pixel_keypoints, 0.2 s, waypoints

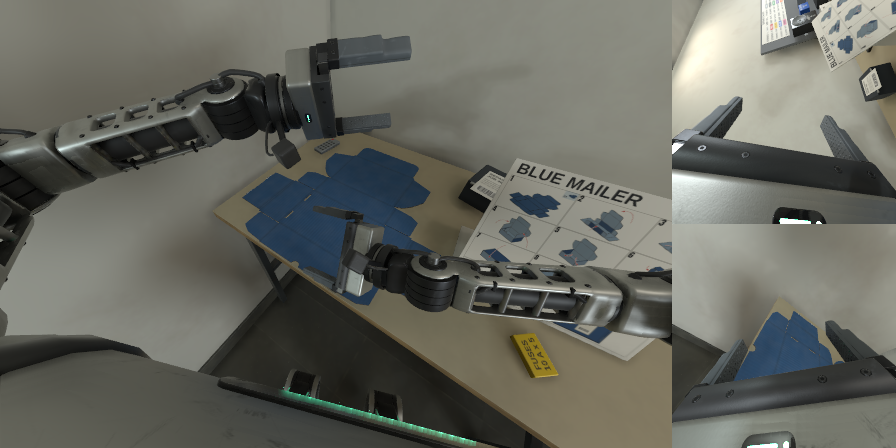R -38 33 424, -80 -23 55, 17 -97 -16, 110. L 69 -170 290, 100 -8 -6, 7 16 98, 110. Base. Head 12 52. Camera 1292, 0 -62 -78

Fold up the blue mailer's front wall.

R535554499 L458345628531370627535243759 B500500500 E500499
